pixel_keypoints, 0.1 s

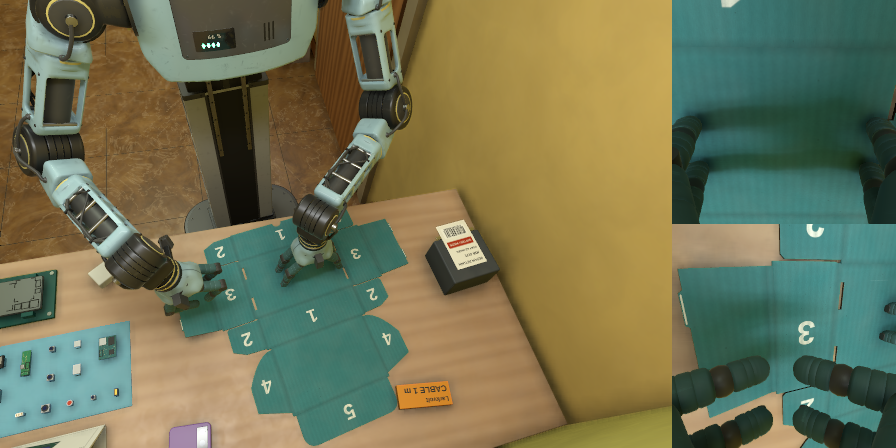R -267 143 873, 21 38 90, 90 -43 -3, 13, tips 19 -16 108, 19 13 108, -19 13 108, -19 -15 107. L -61 98 986, -11 50 86, 92 -27 28, 112, tips 19 65 131, 19 -66 131, -19 -66 131, -19 67 131. Base. Camera 915, 11 -50 -86

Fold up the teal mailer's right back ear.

R349611482371637484389625484t500499501i500504501m500504501r500498501 L475528508496552506447576510t500495502i500502501m500501501r500493503
